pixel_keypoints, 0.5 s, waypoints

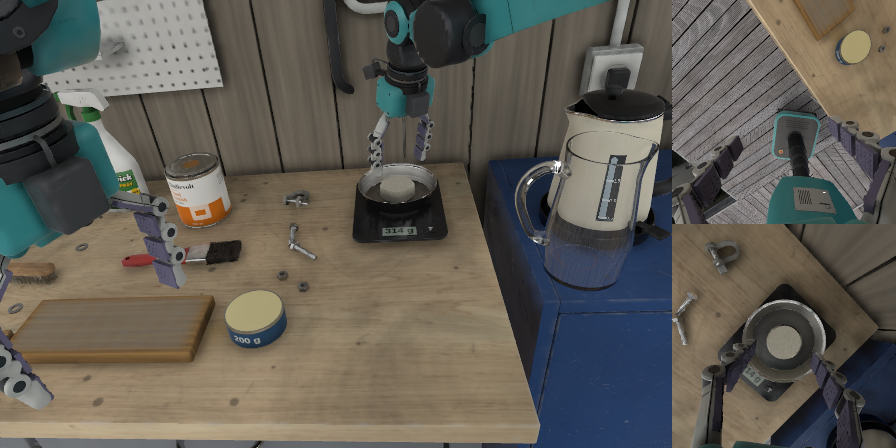R 115 -119 883, 2 71 71, 89 -34 32, 81. L -172 85 374, 11 82 56, 49 -54 68, 116. Camera 527, -11 -82 -56

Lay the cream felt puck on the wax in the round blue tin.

R565362550537451547582428545 L207466495
